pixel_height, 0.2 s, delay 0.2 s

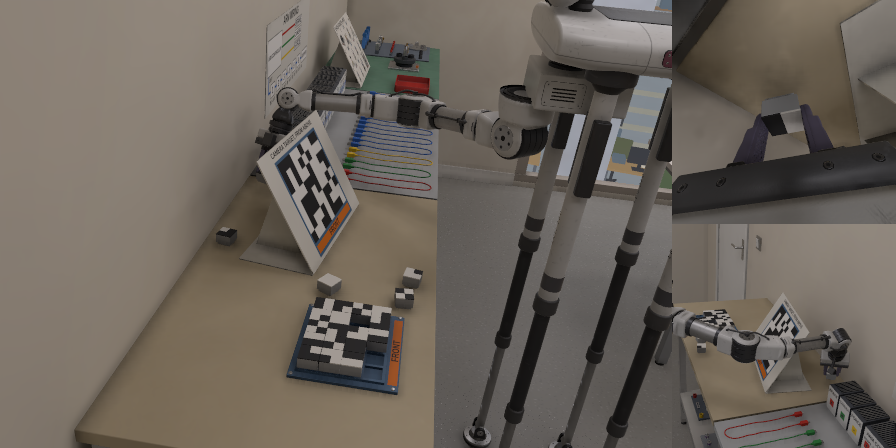R -149 757 1723, -24 90 -35, 83 0 -56, 40. Base. Camera 818, 3 47 88, 100 -7 0

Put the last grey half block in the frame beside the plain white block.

R293149125491475504490
